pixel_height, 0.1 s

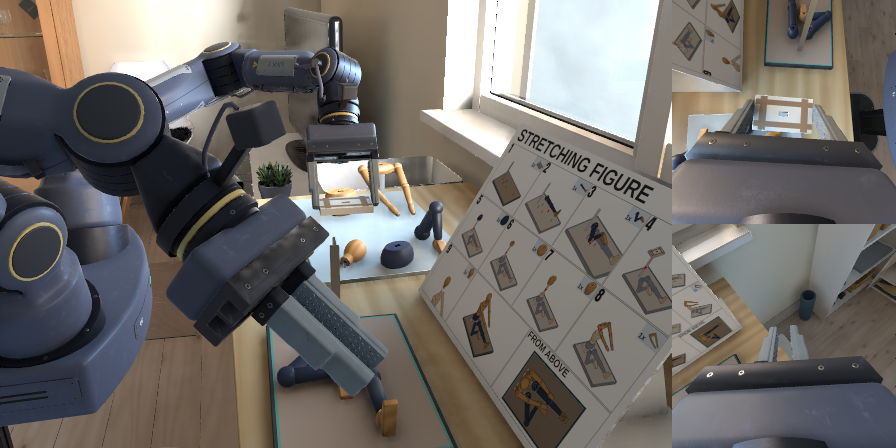R 10 233 332, 72 61 -32, -41 0 -91, 17. L 9 319 891, 6 80 -60, -99 0 -10, 83. Base. Camera 462, -1 38 93, 100 2 0

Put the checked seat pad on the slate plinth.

R357361229 L337198162500498500491 B500500500
